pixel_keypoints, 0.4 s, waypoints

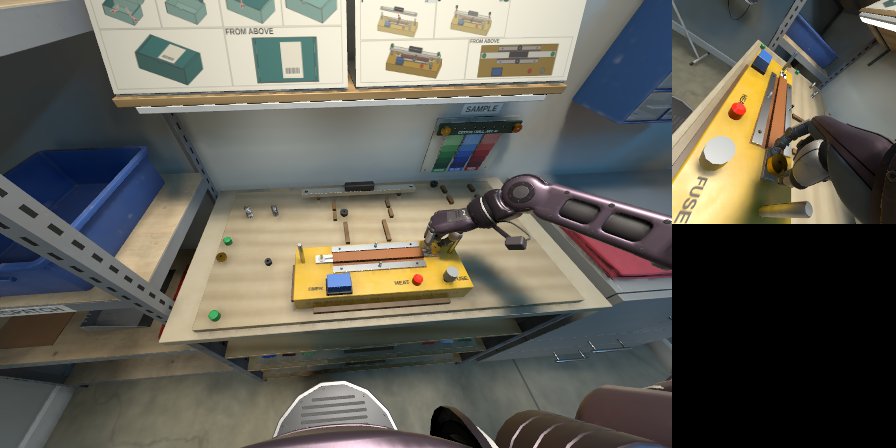R 236 54 533, 0 66 75, -96 -20 18, 3, tips 1 29 104, 25 50 105, 6 38 58, -9 35 52, -18 34 47. Base. Camera 542, 0 -66 -75

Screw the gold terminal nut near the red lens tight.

R617480499600534501593531498t512506497i492493496m500500499r500500500l500500500
